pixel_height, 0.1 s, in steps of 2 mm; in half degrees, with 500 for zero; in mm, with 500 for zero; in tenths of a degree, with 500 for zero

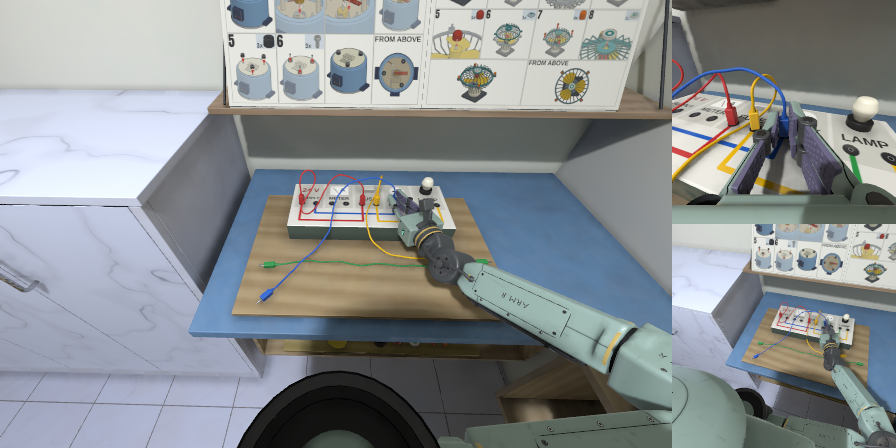R 160 456 534, -29 10 95, 96 -1 29, 12. Base. Camera 1349, 0 72 70, 100 0 0

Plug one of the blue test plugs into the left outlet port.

R395199445499500500488 B500500500
